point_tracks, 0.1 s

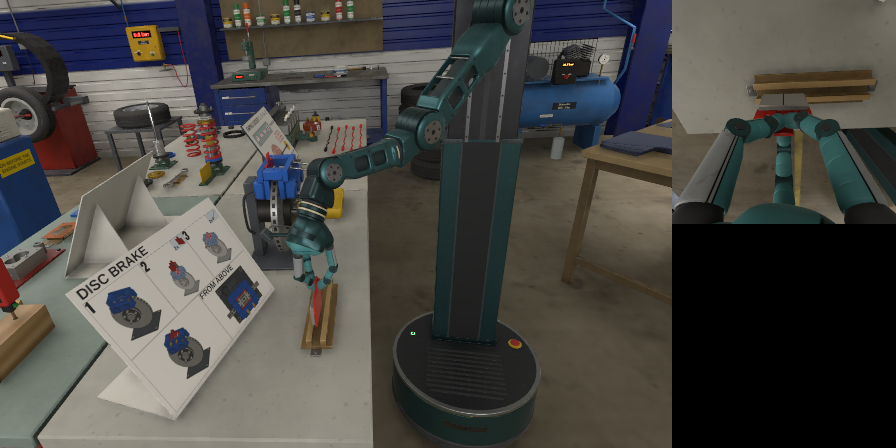R -48 129 908, 6 89 45, 59 -40 71, 0, tips 0 -6 150, 6 3 151, -11 6 152. Base. Camera 656, -6 -89 -45
0: (308.2, 233.7, 0.854)
1: (310.2, 284.1, 0.901)
2: (315.8, 279.6, 0.915)
3: (0.000, -0.006, 0.150)
4: (0.006, 0.003, 0.151)
5: (-0.011, 0.006, 0.152)
base: (0.000, 0.000, 0.000)

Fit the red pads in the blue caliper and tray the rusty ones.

0: (307.5, 225.3, 0.844)
1: (304.4, 280.6, 0.879)
2: (320.0, 268.5, 0.918)
3: (0.000, 0.019, 0.132)
4: (-0.027, -0.016, 0.120)
5: (0.024, -0.014, 0.121)
